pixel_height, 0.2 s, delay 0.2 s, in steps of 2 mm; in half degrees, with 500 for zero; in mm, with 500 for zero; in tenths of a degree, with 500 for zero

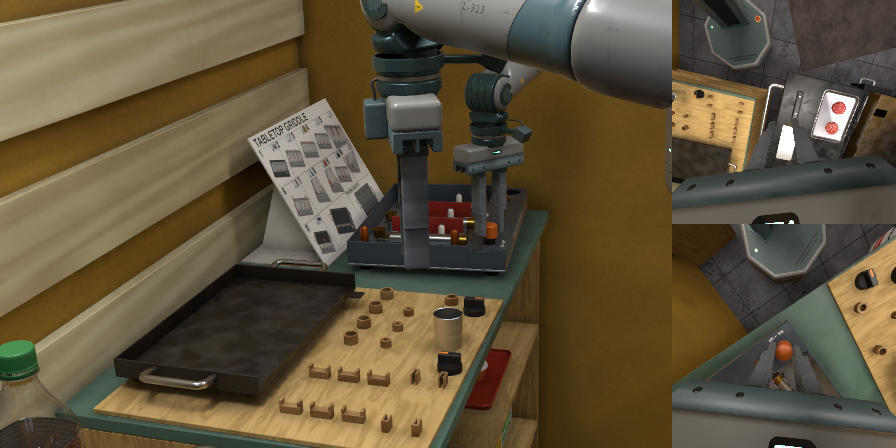R 259 576 1693, 0 100 0, -88 0 -48, 30. L 62 329 908, 0 100 0, 3 0 -100, 28. Base. Camera 1528, -2 31 95, 100 6 0

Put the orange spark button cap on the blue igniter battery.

R488228475500500500470 L414249600500500500500 B500500500
